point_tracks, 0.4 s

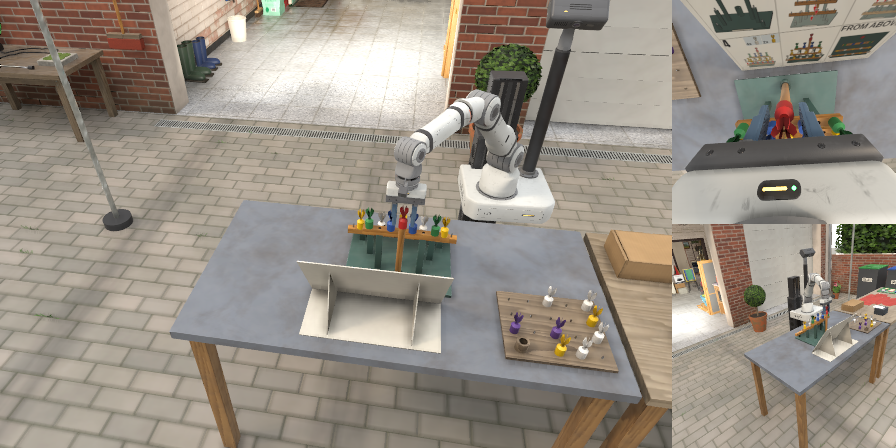R 200 -8 1377, -1 85 53, -98 -10 15, 42. Base. Camera 1126, -1 -78 -62
0: (405.8, 184.5, 1.314)
1: (412.8, 221.5, 1.373)
2: (391.8, 219.4, 1.382)
base: (0.000, 0.000, 0.000)

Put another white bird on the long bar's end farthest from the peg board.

0: (409.3, 163.3, 1.270)
1: (416.5, 202.4, 1.329)
2: (394.8, 200.5, 1.338)
